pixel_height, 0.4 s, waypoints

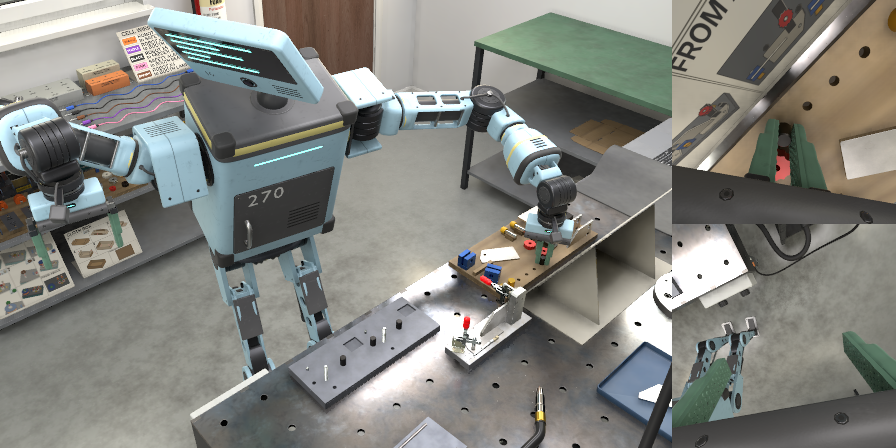R -451 700 884, 0 100 0, -88 0 -48, 110. L 517 1092 1312, 1 100 -1, -94 1 35, 12. Base. Camera 1125, -1 59 80, 100 2 0

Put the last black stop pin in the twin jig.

R082249425 L543250060500500501488 B500500500
